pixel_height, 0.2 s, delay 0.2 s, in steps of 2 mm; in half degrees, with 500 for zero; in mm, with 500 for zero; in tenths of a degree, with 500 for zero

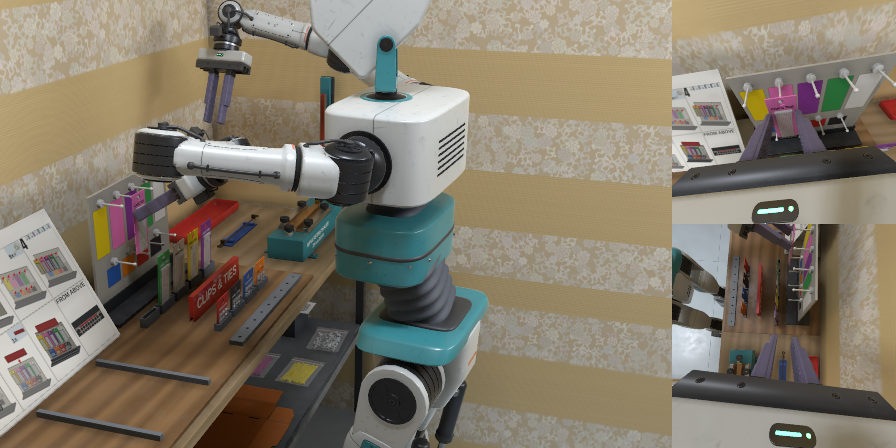R -295 457 2001, -16 91 -38, -92 0 39, 26. L -401 585 1679, -81 54 25, 29 0 96, 41. Base. Camera 1623, 0 34 94, 100 -1 0

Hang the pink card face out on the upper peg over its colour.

R214117583 L137209519500500500498 B500500500
